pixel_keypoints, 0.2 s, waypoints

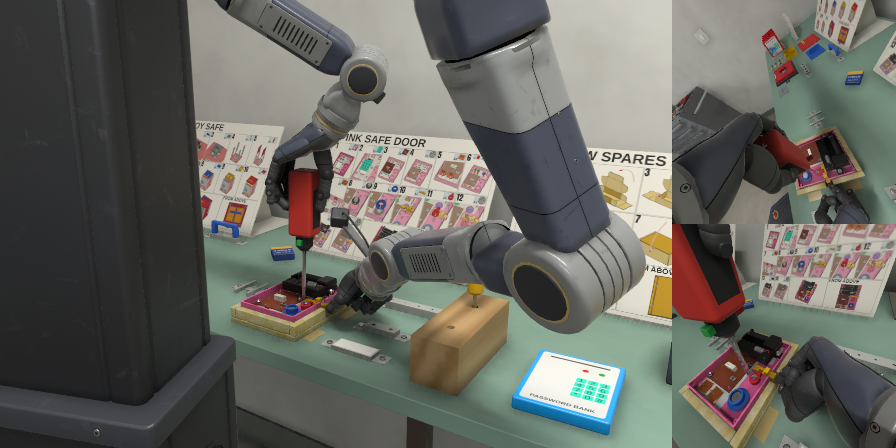R -6 140 997, -61 65 45, 39 -25 89, 0, tips 21 44 81, 17 48 124, 6 44 75, -10 40 66, -22 39 60. L -50 -36 963, 2 95 31, 89 13 -43, 36, tips 15 -20 124, 21 -71 125, 4 -71 125, -12 -68 120, -28 -84 110. Base. Camera 428, -1 -96 -27

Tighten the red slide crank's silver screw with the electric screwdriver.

R541557500t500500500i500500500m500500500r500499500l499500501 L465355500476468498460461501t504457483i500523494m500511496r500508497l500500500 B500500500
